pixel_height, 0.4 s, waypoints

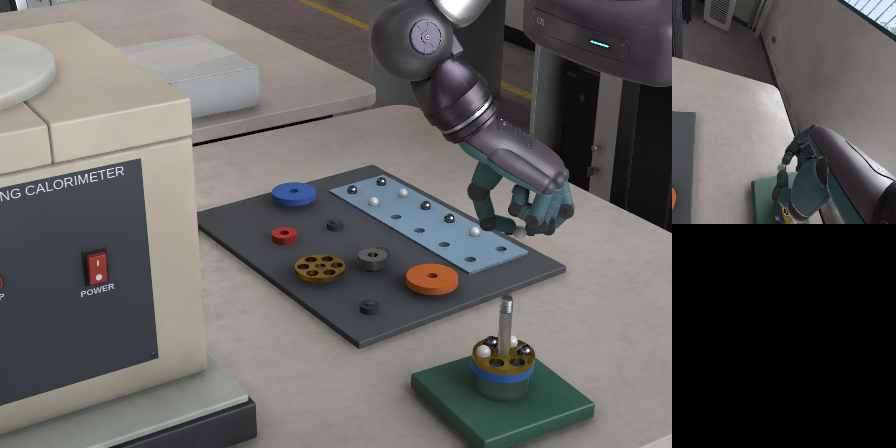R 183 492 1001, 0 100 1, 99 0 -15, 3, tips 18 34 106, 19 58 108, 6 45 62, -10 42 56, -22 42 51. Base. Camera 631, 0 43 90, 100 1 0

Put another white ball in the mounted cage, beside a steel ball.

R527300128499481500497t500505497i501494496m500500500r499499501l501499501 B500500500
